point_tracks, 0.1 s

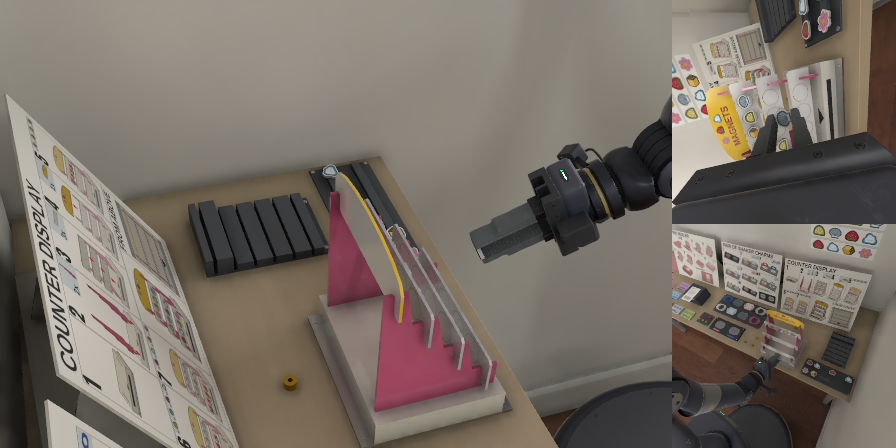R 170 23 1006, -89 43 15, 38 53 76, 22. Base. Camera 788, 3 -76 -65
0: (583.7, 197.8, 0.988)
1: (480.1, 233.7, 0.990)
2: (489.5, 252.9, 1.022)
base: (0.000, 0.000, 0.000)

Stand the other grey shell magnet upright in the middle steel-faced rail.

0: (585.6, 223.2, 0.980)
1: (482.7, 253.9, 0.966)
2: (487.1, 274.1, 0.995)
